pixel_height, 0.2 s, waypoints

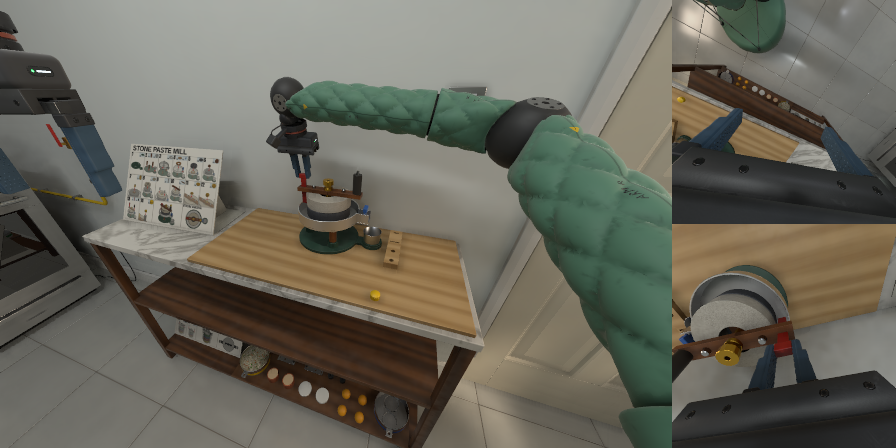R -101 220 674, 7 98 20, -95 1 32, 23. L -321 93 247, 0 100 0, -100 0 6, 110. Camera 447, 0 51 86, 100 0 0

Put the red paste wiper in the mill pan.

R303178209499500500477 L057182354500500500500
